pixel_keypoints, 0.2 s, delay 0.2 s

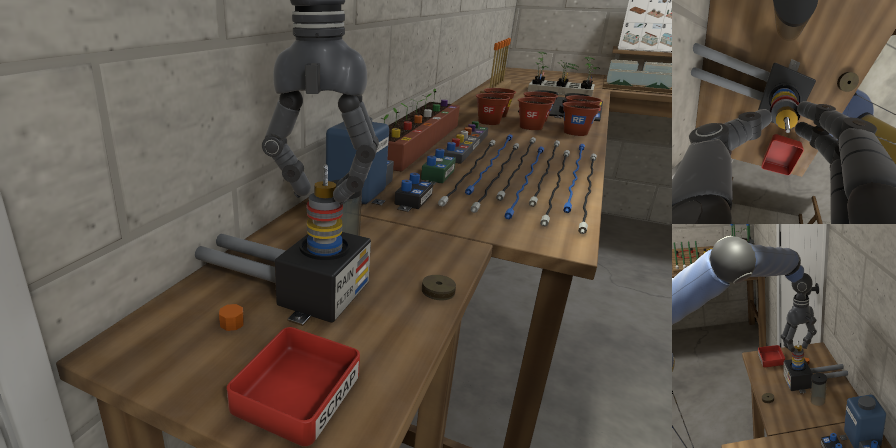R -18 -54 650, 1 91 42, 99 6 -15, 32, tips 0 -28 176, 15 27 178, -15 27 178. Camera 398, 2 -91 -42

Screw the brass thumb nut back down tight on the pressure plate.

R484296490468444465503429525t500500500i500500500m500500500
